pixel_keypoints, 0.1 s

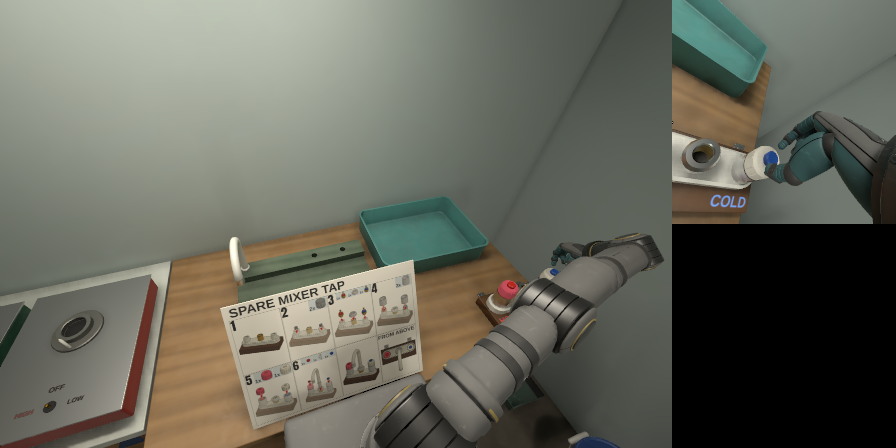R 605 120 768, 2 73 68, 15 -68 72, 15, tips 13 20 104, 13 59 105, 6 36 63. Base. Camera 761, 0 -73 -68

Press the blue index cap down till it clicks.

R746518498721573495717555502t500500500i500500500m500500500 B500500500
